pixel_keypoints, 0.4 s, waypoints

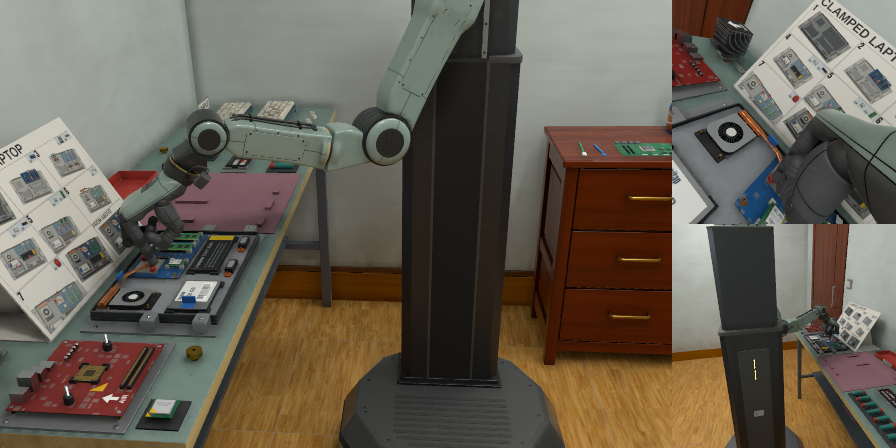R -348 63 1269, 2 92 40, -99 8 -15, 0, tips 27 51 97, 24 54 148, 8 53 90, -14 49 80. Base. Camera 618, -4 -91 -41

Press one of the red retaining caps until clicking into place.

R311477507325563507314564507t500502500i499504501m500500500r500500501 B500500500
